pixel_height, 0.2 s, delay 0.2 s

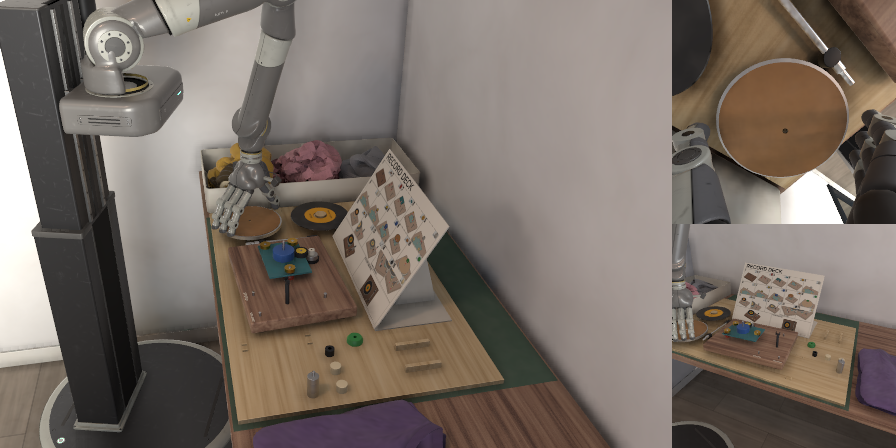R -216 908 1595, -4 100 -6, -60 -7 -80, 152, tips 0 -108 166, 30 106 169, 0 106 168, -30 106 168. Base. Camera 959, 2 50 87, 100 -3 0

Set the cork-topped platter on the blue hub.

R250220037500500500500t500500500i500500500m500499501r500500500 B500500500
